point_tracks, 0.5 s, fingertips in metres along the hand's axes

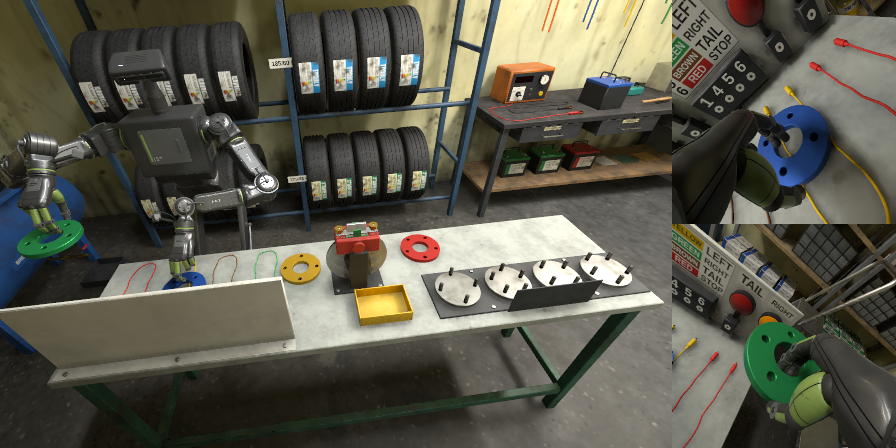R -786 0 892, 5 82 57, 9 57 -82, 37, tips 15 21 124, 24 74 126, 6 73 125, -10 43 56, -22 42 51. L -527 163 1095, 5 82 57, 3 -57 82, 60, tips 15 -10 124, 24 -84 126, 6 -85 125, -10 -40 66, -21 -39 59. Base. Camera 820, -5 -79 -62
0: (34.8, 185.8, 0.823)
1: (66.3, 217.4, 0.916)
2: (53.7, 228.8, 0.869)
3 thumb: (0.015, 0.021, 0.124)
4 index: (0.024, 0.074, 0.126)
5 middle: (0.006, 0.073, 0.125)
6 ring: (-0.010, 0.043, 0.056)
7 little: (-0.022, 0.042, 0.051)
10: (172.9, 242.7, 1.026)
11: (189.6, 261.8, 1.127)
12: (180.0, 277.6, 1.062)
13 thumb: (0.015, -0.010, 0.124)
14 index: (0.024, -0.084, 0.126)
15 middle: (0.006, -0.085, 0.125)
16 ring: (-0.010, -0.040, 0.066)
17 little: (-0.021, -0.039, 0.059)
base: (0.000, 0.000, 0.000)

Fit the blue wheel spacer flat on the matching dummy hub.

0: (34.7, 185.1, 0.823)
1: (64.5, 218.4, 0.909)
2: (55.1, 226.7, 0.874)
3 thumb: (0.017, 0.051, 0.116)
4 index: (0.023, 0.058, 0.122)
5 middle: (0.005, 0.056, 0.118)
7 little: (-0.021, 0.041, 0.052)
10: (176.9, 249.1, 1.046)
11: (192.6, 268.0, 1.144)
12: (184.2, 282.4, 1.085)
13 thumb: (0.015, -0.012, 0.124)
14 index: (0.024, -0.081, 0.126)
15 middle: (0.006, -0.082, 0.125)
16 ring: (-0.009, -0.040, 0.066)
17 little: (-0.021, -0.039, 0.060)
